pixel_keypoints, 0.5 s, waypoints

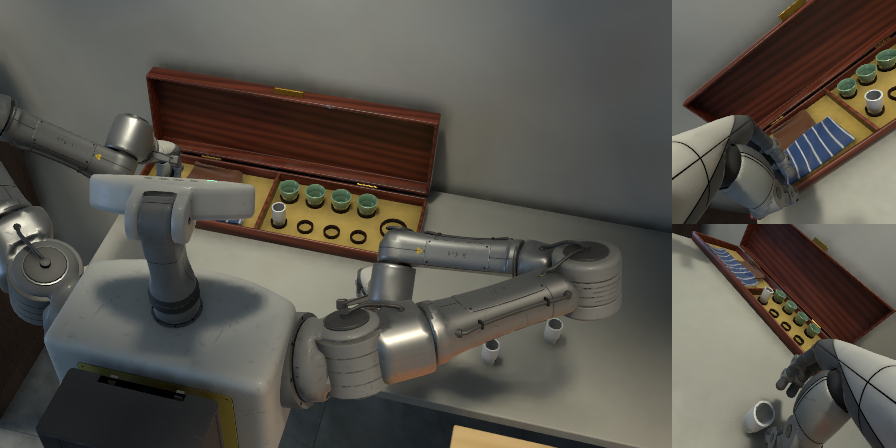R 64 175 1626, -2 69 72, -11 -72 69, 45, tips 14 20 134, 25 81 136, 6 81 135, -11 44 71. L -362 -79 1766, -4 76 65, -23 63 -74, 9, tips 17 -38 135, 24 -63 135, 6 -63 136, -11 -64 132. Base. Camera 1382, 2 -70 -72

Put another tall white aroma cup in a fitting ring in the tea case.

R530594524529671522525629524t500500500r500500500 L329377500331451498338438501t500500500i500500500m500500500r500500500 B500500500
